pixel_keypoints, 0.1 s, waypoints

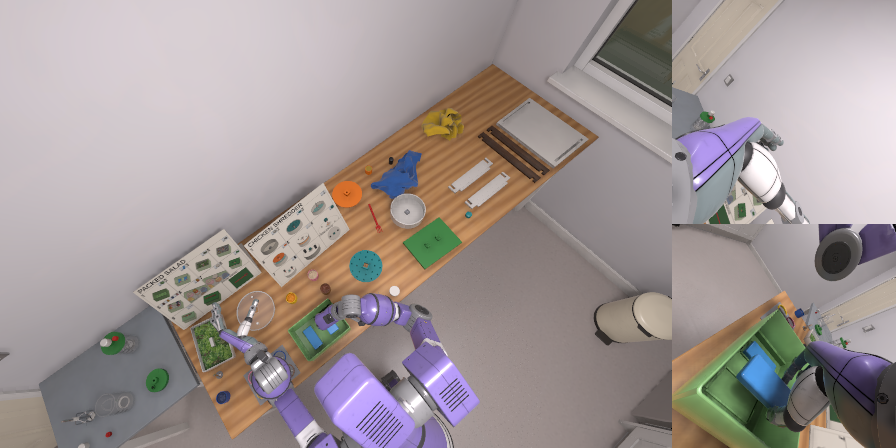R -45 381 1332, -12 9 99, -80 58 -15, 22, tips 20 22 124, 18 72 126, 6 45 63, -10 43 56. L -292 235 949, -8 -86 50, 99 -10 -2, 96, tips 15 12 123, 21 -106 124, 4 -106 125, -13 -107 122. Base. Camera 1471, -9 -39 -92

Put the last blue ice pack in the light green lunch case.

R493650552492638547488643549t503535487i502464486m500499500r500500500 L396684500419616500380622499 B500500500
